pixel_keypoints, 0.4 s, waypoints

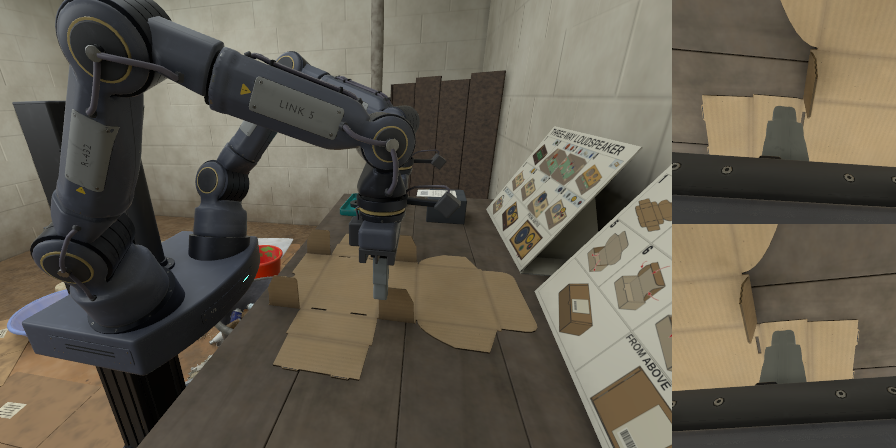R 68 101 501, 3 93 36, -25 36 -90, 0. L 138 -1 761, 3 93 35, -24 35 -90, 0. Base. Camera 1219, -3 -93 -36

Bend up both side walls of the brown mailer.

R500555366504663385501681371 L544427641 B500500500
